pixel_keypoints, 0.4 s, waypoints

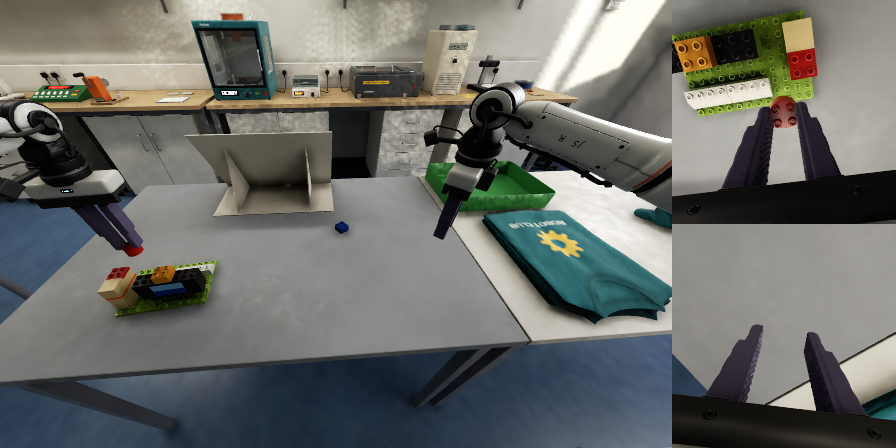R 255 6 529, 0 75 66, 61 -52 59, 45. L -475 41 510, 1 76 65, -99 11 -11, 25. Base. Head -9 41. Camera 495, 0 -75 -66

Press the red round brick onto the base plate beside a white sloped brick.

R625436501602514500611492500 L270496595298551585308550580 B500500500
